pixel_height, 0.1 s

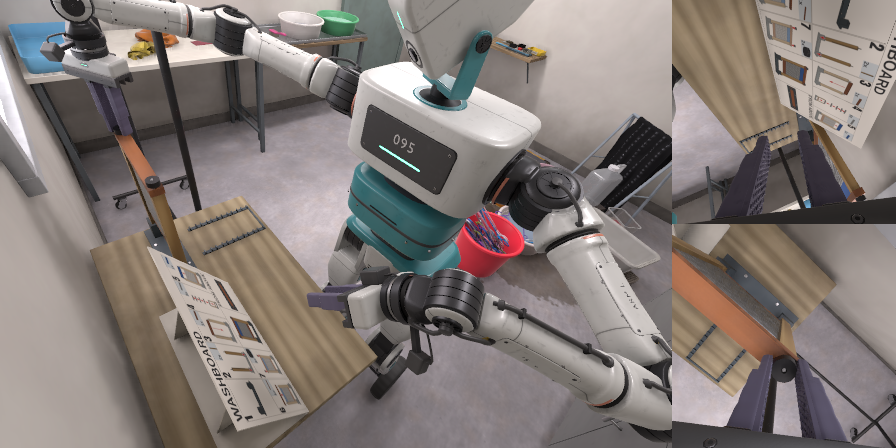R -468 450 707, 0 100 0, -95 0 30, 26. L 43 504 313, -56 72 42, -77 -26 -57, 32. Base. Camera 832, 9 71 70, 99 -13 0

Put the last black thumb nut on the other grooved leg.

R119127380500521500510 L322295328 B500500500
